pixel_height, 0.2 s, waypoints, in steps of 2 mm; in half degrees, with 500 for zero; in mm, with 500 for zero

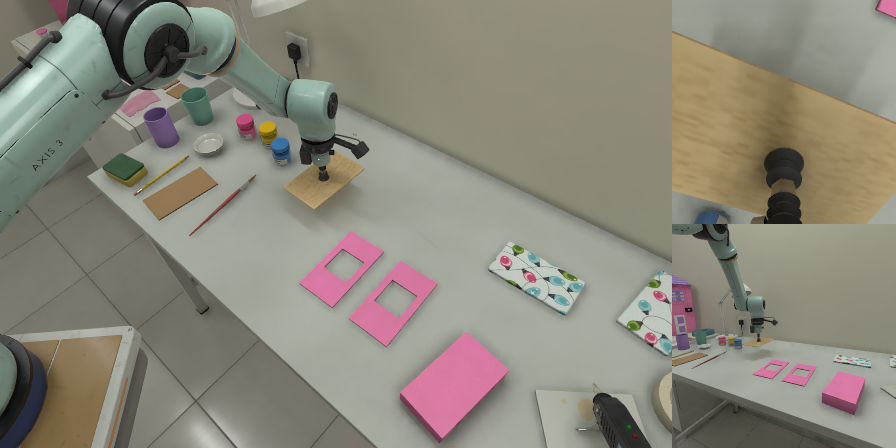R -78 676 680, 0 100 0, -14 0 -99, 0. Camera 1500, -6 78 63, 100 8 0

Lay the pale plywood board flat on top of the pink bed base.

R330188413500500500500
